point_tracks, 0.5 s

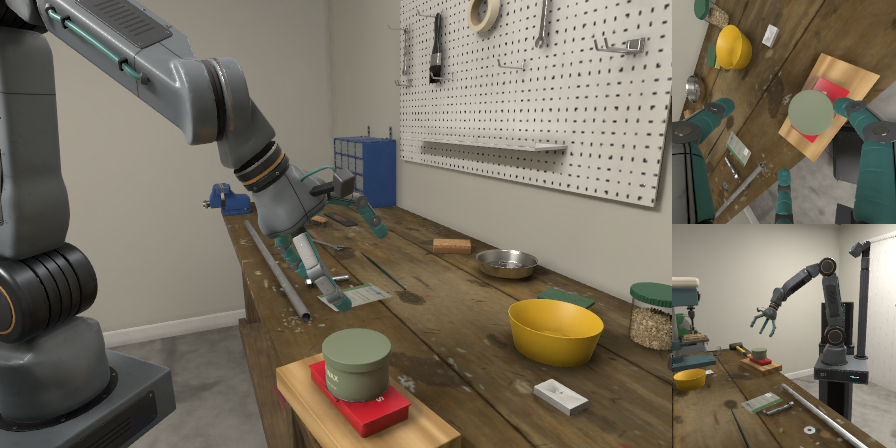R 6 53 560, 54 72 43, -72 66 -19, 122, tips 0 -69 147, 60 34 147, -60 35 147. Camera 421, -4 -97 -25
0: (284.2, 194.8, 0.508)
1: (378.2, 227.9, 0.574)
2: (298.7, 302.8, 0.546)
3: (0.000, -0.069, 0.147)
4: (0.060, 0.034, 0.147)
5: (-0.060, 0.035, 0.147)

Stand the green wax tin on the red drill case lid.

0: (280.6, 182.9, 0.504)
1: (375.8, 216.9, 0.570)
2: (295.6, 292.1, 0.544)
5: (-0.061, 0.035, 0.147)
